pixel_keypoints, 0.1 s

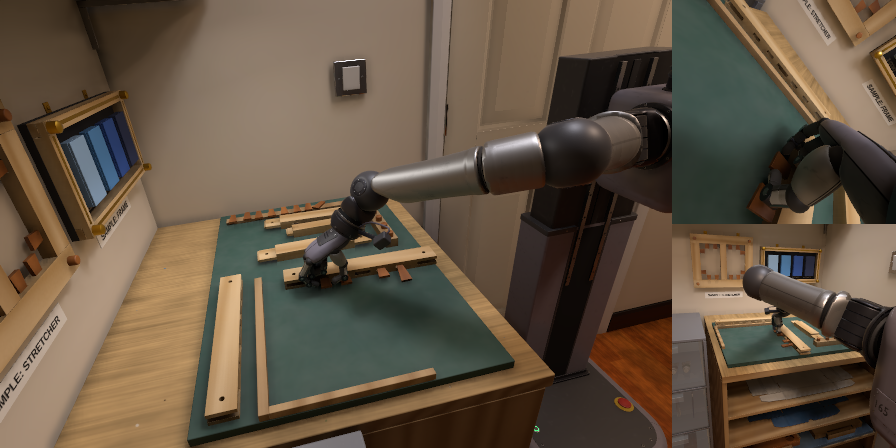R -20 117 703, 8 88 46, -98 14 -11, 14, tips 14 20 90, 14 56 92, 5 37 56, -8 35 50. Base. Camera 449, -8 -88 -46

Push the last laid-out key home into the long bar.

R482508499499587500479592499t500499500i499502500m500499505r500499504 B500500500
